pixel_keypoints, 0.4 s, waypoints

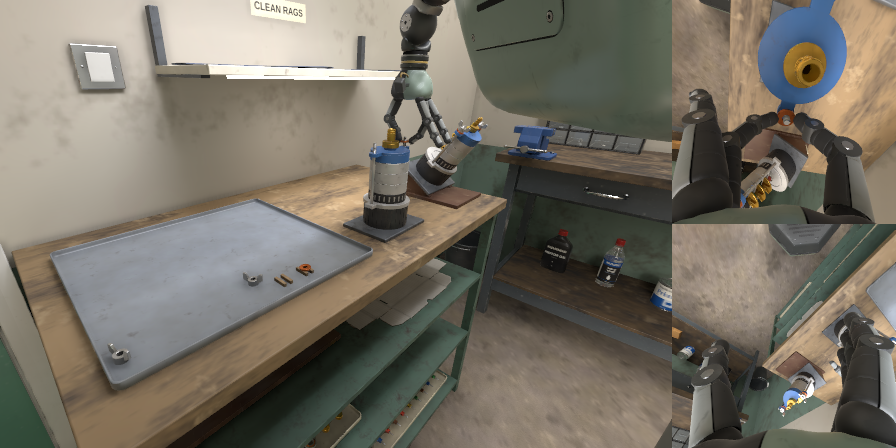R 395 -257 551, -2 92 40, -100 -1 -2, 126, tips 0 -75 145, 23 74 147, 0 74 147, -23 74 147. L 168 -207 799, -2 92 40, -84 -23 49, 16, tips 0 20 144, 23 -86 142, 0 -14 145, -23 -91 139. Base. Camera 343, 2 -92 -40

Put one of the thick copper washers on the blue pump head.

R761140500780268500693265500 L574294505564374500572376510t500495498i500495496m500505498r500500501 B500500500
